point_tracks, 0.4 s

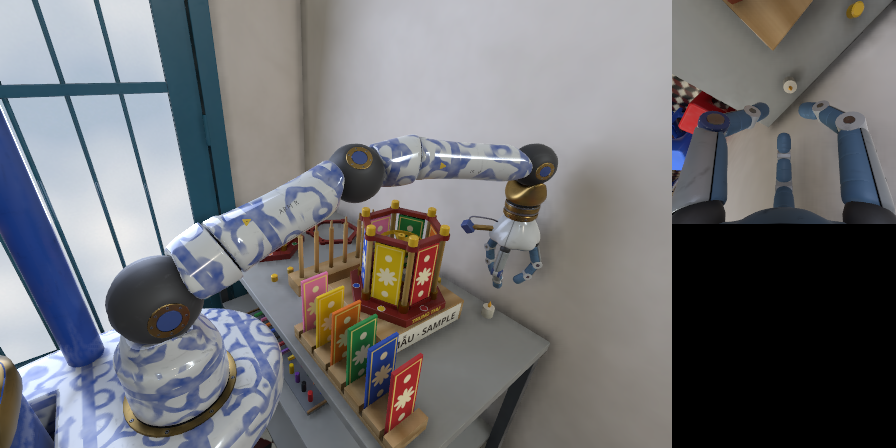R 363 112 702, 4 87 49, 70 -38 61, 40, tips 0 -28 146, 24 14 146, -24 14 146. Base. Camera 542, 2 -89 -46
0: (515.0, 227.0, 0.643)
1: (496.7, 281.4, 0.684)
2: (507.4, 268.2, 0.720)
3: (0.000, -0.028, 0.146)
4: (0.024, 0.014, 0.146)
5: (-0.024, 0.014, 0.146)
base: (0.000, 0.000, 0.000)

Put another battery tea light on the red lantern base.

0: (502.6, 248.8, 0.686)
1: (485.0, 297.8, 0.730)
2: (498.6, 285.9, 0.762)
5: (-0.025, 0.014, 0.146)
